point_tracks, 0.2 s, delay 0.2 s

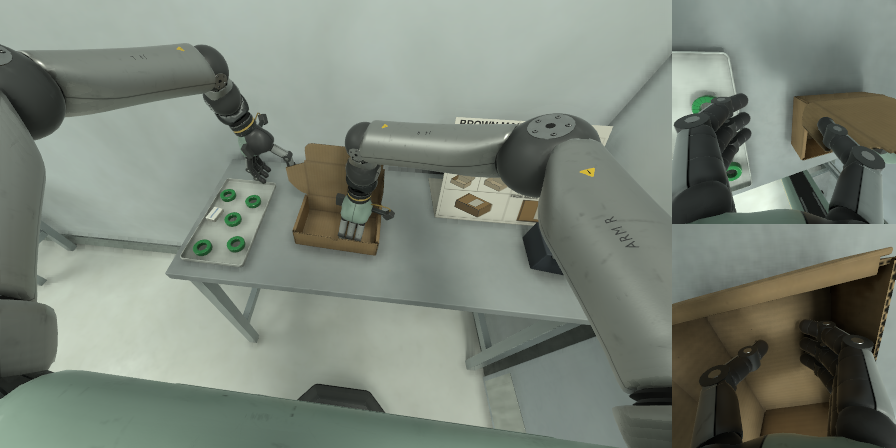R 52 21 752, -3 62 79, -32 74 -59, 36, tips 0 -28 145, 23 26 146, 0 26 146, -23 26 147. L -166 -151 737, 35 55 76, 92 -4 -39, 79, tips 0 50 145, 23 -48 147, 0 -48 147, -23 -48 147. Base. Camera 620, 0 -63 -78
0: (356.9, 202.3, 0.658)
1: (355.4, 223.1, 0.769)
2: (350.0, 237.5, 0.736)
3: (0.000, -0.028, 0.145)
4: (0.023, 0.026, 0.146)
5: (0.000, 0.026, 0.146)
6: (-0.023, 0.026, 0.147)
10: (252.2, 136.9, 0.646)
11: (291.8, 168.3, 0.718)
12: (263.0, 172.4, 0.757)
13: (0.000, 0.050, 0.145)
14: (0.023, -0.048, 0.147)
15: (0.000, -0.048, 0.147)
16: (-0.023, -0.048, 0.147)
base: (0.000, 0.000, 0.000)

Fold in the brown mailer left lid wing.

0: (357.1, 206.9, 0.668)
1: (355.2, 226.2, 0.780)
2: (349.8, 240.8, 0.747)
4: (0.023, 0.026, 0.148)
5: (0.000, 0.026, 0.147)
10: (255.2, 147.9, 0.616)
11: (297.6, 175.5, 0.694)
12: (268.1, 178.4, 0.735)
14: (0.023, -0.049, 0.147)
15: (0.000, -0.047, 0.147)
